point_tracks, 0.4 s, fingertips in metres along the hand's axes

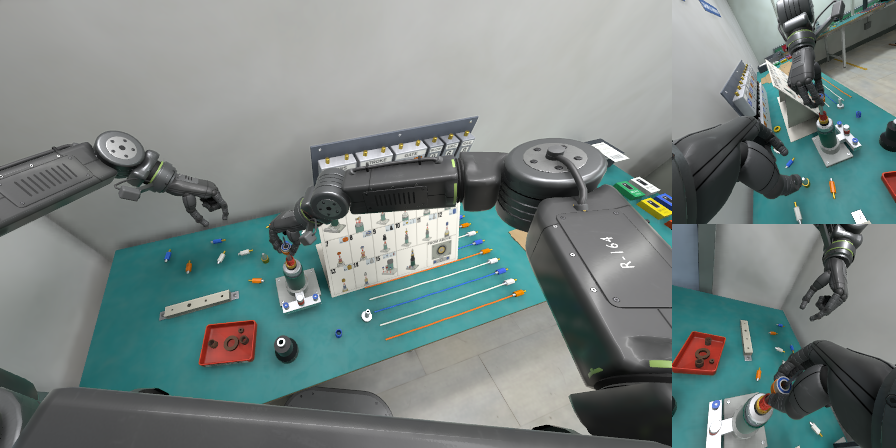R -112 57 565, -7 75 65, -91 -32 26, 14, tips 13 25 104, 19 51 105, 5 53 105, -9 36 47, -18 35 43. L -278 -11 570, 13 79 60, -90 35 -26, 17, tips 13 -19 104, 13 -60 105, 6 -36 62, -9 -34 55, -18 -33 50. Base. Head 4 52. Camera 700, 0 -61 -79
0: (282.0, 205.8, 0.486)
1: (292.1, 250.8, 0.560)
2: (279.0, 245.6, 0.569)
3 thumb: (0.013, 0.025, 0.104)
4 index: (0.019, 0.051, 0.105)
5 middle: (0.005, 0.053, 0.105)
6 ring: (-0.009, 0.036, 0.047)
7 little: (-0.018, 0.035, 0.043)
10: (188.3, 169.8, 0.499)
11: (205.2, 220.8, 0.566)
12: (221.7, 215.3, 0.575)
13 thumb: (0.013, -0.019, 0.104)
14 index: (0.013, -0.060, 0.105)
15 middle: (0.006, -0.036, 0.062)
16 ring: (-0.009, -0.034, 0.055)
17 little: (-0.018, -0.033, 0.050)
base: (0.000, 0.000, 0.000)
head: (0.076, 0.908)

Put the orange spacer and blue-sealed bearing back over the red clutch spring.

0: (282.3, 207.0, 0.490)
1: (289.5, 250.4, 0.566)
2: (281.9, 247.4, 0.571)
3 thumb: (0.016, 0.050, 0.094)
4 index: (0.018, 0.041, 0.101)
5 middle: (0.005, 0.041, 0.099)
7 little: (-0.018, 0.034, 0.043)
10: (188.2, 169.8, 0.499)
11: (205.1, 220.8, 0.565)
12: (221.7, 215.3, 0.575)
13 thumb: (0.012, -0.019, 0.104)
15 middle: (0.006, -0.036, 0.063)
